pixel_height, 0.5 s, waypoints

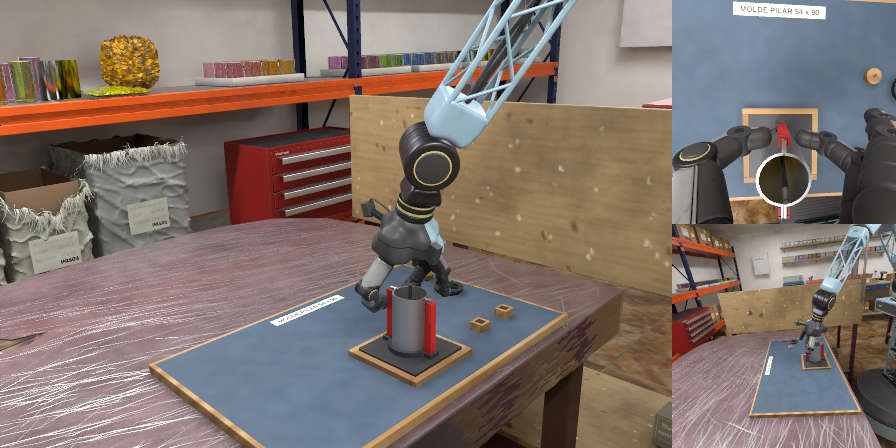R 82 418 933, -18 95 27, 76 -4 65, 28, tips 0 -27 158, 30 109 169, 0 24 160, -30 108 170. Base. Camera 523, -1 29 96, 100 3 0

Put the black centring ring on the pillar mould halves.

R393280137500500499499t500501500i500515489m500500500r500517487 B500500500
